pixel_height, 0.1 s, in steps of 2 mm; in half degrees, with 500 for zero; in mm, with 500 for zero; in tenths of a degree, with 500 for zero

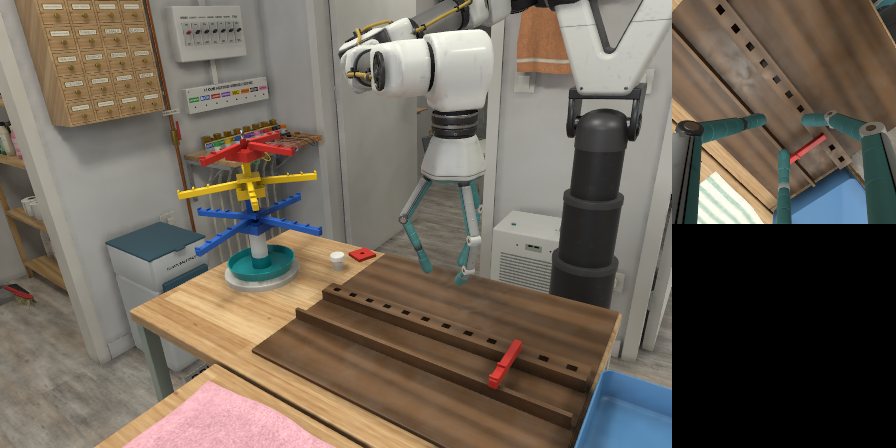R 147 333 615, 0 100 2, 95 1 -30, 49, tips 0 -32 199, 27 16 199, -27 15 199. Base. Camera 1339, -3 38 93, 100 7 0

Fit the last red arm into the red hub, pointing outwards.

R485309478499524500501t500500500i500500500m500500500 B500500500
